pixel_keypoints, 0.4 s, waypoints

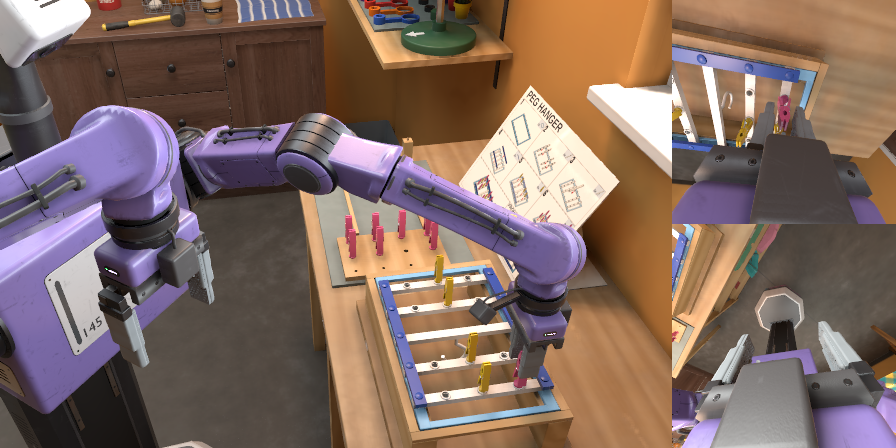R -179 104 676, 2 80 60, -51 53 -68, 94. L 281 204 939, 3 80 60, 14 59 -79, 28. Base. Camera 910, -2 -80 -60

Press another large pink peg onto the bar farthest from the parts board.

R311511500 L690556495684665495672630495 B500500500
